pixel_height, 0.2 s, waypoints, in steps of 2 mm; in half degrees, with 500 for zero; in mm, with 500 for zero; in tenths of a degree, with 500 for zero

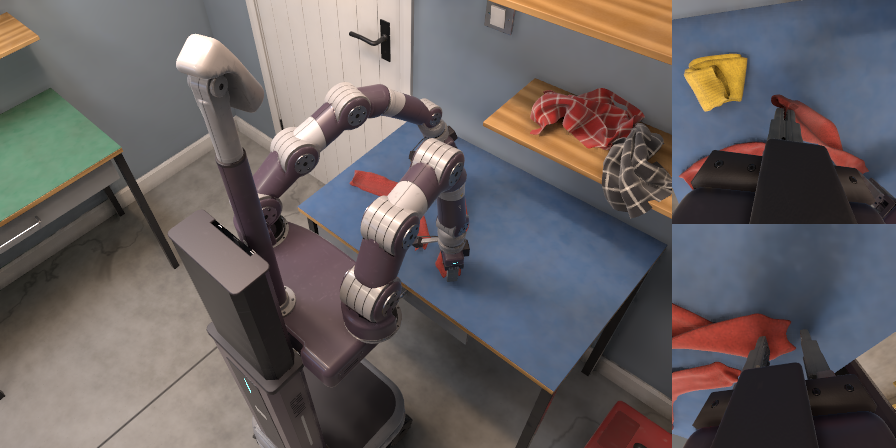R 198 1285 903, 4 100 7, 6 7 -100, 46. L 229 1168 1211, 34 93 15, 42 -1 -91, 3. Base. Camera 2066, -7 76 65, 100 9 0

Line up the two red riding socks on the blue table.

R449268390 L449159449500500500497 B500500500
